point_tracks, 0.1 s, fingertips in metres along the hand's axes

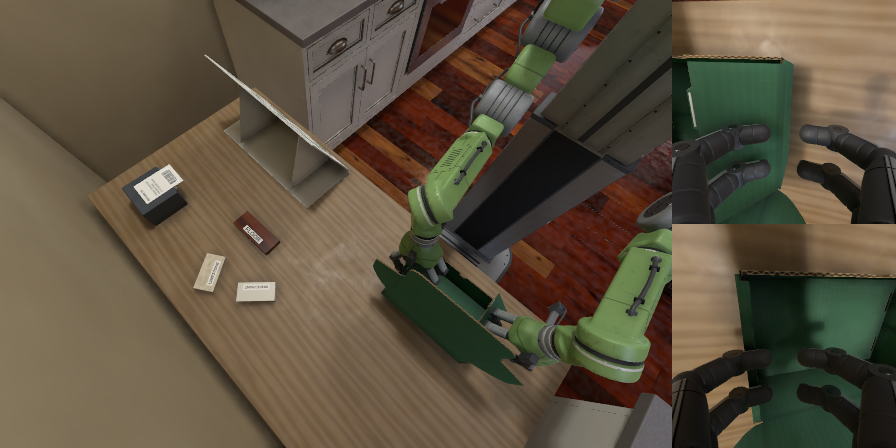R 202 125 764, 9 65 76, 74 47 -49, 21, tips 18 -18 130, 18 19 131, -18 19 130, -18 -19 131. L 368 258 688, -15 29 94, 72 68 -10, 24, tips 19 20 131, 18 -19 131, -18 -20 131, -18 20 131. Base. Camera 1625, 2 -41 -91
0: (420.9, 244.5, 0.673)
1: (407.9, 268.2, 0.774)
2: (422.0, 277.1, 0.754)
3 thumb: (0.018, -0.018, 0.130)
4 index: (0.018, 0.019, 0.131)
5 middle: (-0.018, 0.019, 0.130)
6 ring: (-0.018, -0.019, 0.131)
10: (538.0, 340.0, 0.575)
11: (504.2, 343.1, 0.686)
12: (489.3, 329.2, 0.690)
13 thumb: (0.019, 0.020, 0.131)
14 index: (0.018, -0.019, 0.131)
15 middle: (-0.018, -0.020, 0.131)
16 ring: (-0.018, 0.020, 0.131)
base: (0.000, 0.000, 0.000)

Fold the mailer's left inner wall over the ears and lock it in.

0: (419.5, 245.2, 0.681)
1: (405.8, 268.0, 0.784)
2: (423.0, 278.8, 0.759)
3 thumb: (0.018, -0.027, 0.137)
6 ring: (-0.018, -0.019, 0.130)
10: (533.8, 338.0, 0.579)
11: (501.0, 341.6, 0.691)
12: (485.9, 327.4, 0.695)
14 index: (0.018, -0.021, 0.131)
